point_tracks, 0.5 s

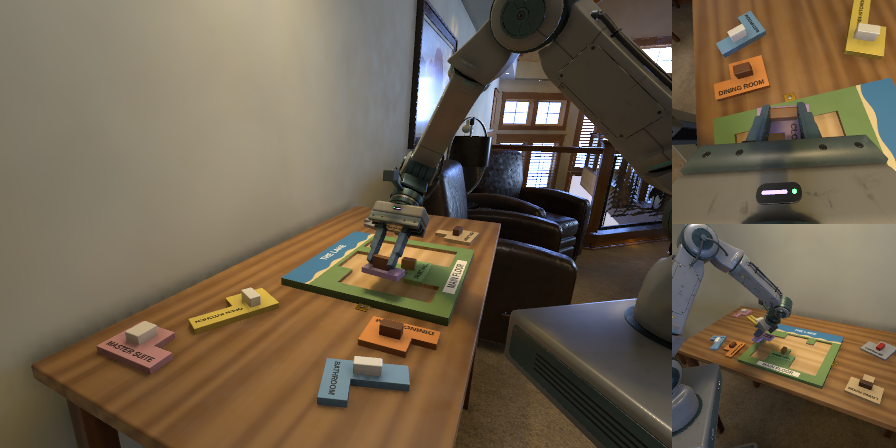R 92 71 701, -40 85 -34, -81 -16 56, 35. Camera 347, 1 -96 -27
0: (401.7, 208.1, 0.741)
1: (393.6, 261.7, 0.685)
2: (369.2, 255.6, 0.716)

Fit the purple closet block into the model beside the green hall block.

0: (410.4, 214.5, 0.795)
1: (407.7, 264.8, 0.739)
2: (387.1, 261.0, 0.758)
